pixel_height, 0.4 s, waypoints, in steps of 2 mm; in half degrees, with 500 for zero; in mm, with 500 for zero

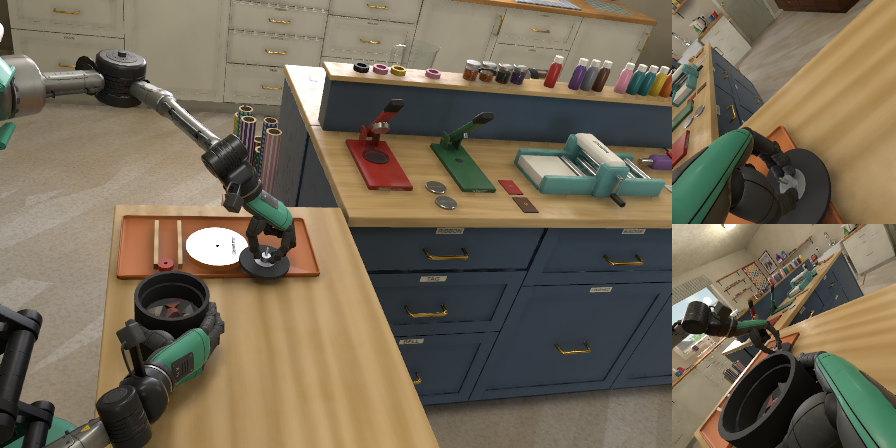R -138 693 690, -42 26 87, 90 -1 44, 96, tips 15 -14 122, 21 111 121, 4 108 125, -13 108 121, -28 102 103. L -10 724 920, -7 100 1, -99 -6 -14, 15, tips 15 -33 123, 24 -60 125, 6 -66 124, -10 -40 63, -21 -39 58. Camera 1622, 10 56 82, 98 -17 0

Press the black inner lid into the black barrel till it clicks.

R171316465500500500497t500507502i500496501m500493501r500495501l500499500 L265244461500501499498t500499500i499504499m500500501r500500497l501499497
